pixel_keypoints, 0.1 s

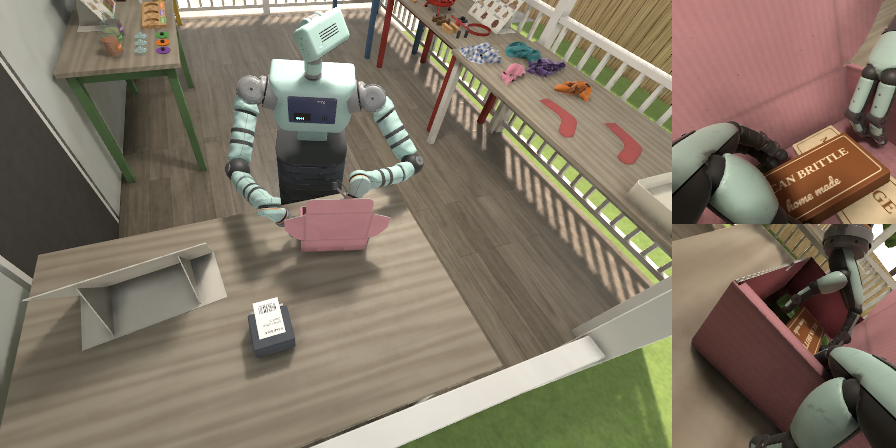R -137 41 1240, -8 61 79, 99 -1 10, 42, tips 13 13 104, 18 67 106, 3 68 105. L -6 20 1255, -51 55 66, -8 -80 60, 70, tips 12 2 105, 18 -81 105, 4 -80 106. Base. Camera 1839, 7 -61 -79

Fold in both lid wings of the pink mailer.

R463478482453509483473509484t500490500i500508500m500508500 L515472481497488480498513485t501497501i500502500m500501500 B500500500
